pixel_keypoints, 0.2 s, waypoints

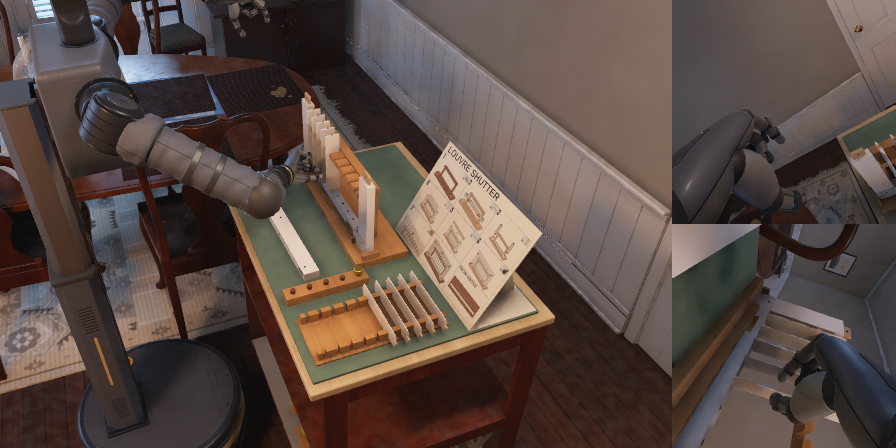R -53 -146 1852, 86 7 51, -35 -63 69, 6, tips 15 32 124, 15 62 126, 6 43 72, -10 41 65, -21 40 59. L -230 -560 1815, 32 63 70, -84 54 -10, 43, tips 15 -7 124, 15 -86 125, 6 -43 74, -10 -40 66, -22 -39 59. Base. Camera 1191, -1 -78 -63

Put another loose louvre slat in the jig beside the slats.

R441409497479430493476419497t500500500i500499500m500500501r500499500l500499501 L400149500408213500428194500t500500500i500500500m500500500r500500500l500500500
